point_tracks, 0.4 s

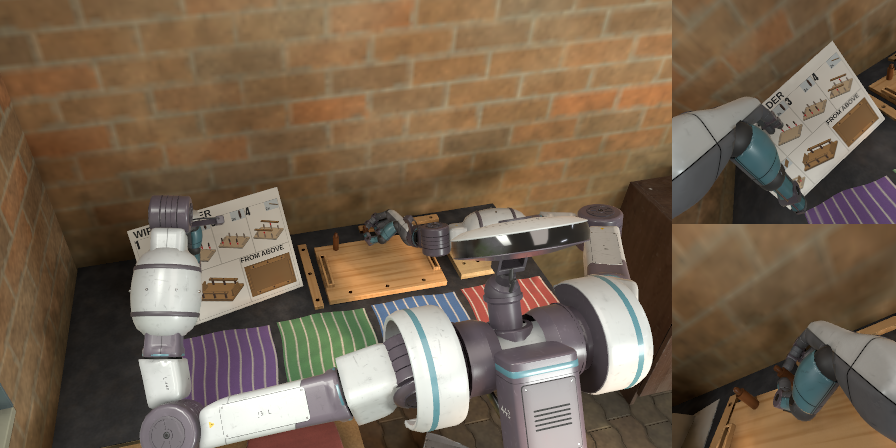R 88 30 1857, -87 34 37, 8 -63 77, 5, tips 25 39 133, 27 73 135, 9 56 81. L -355 75 1513, 1 77 63, 22 62 -76, 119, tips 21 14 152, 30 -130 154, 6 -130 154. Base. Camera 1261, -1 -77 -63
0: (398.6, 219.5, 1.813)
1: (363.2, 235.2, 1.848)
2: (363.5, 230.1, 1.866)
3: (0.025, 0.039, 0.133)
4: (0.027, 0.073, 0.135)
5: (0.009, 0.056, 0.081)
10: (186.1, 215.6, 1.437)
11: (195.3, 271.5, 1.461)
12: (192.8, 235.3, 1.566)
13: (0.021, 0.014, 0.152)
14: (0.030, -0.130, 0.154)
15: (0.006, -0.130, 0.154)
base: (0.000, 0.000, 0.000)

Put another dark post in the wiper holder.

0: (401.6, 220.1, 1.813)
1: (366.2, 235.3, 1.850)
2: (366.5, 231.1, 1.865)
3: (0.026, 0.043, 0.132)
4: (0.028, 0.070, 0.134)
5: (0.009, 0.055, 0.081)
10: (186.1, 215.5, 1.437)
11: (195.3, 271.5, 1.461)
12: (192.8, 235.3, 1.566)
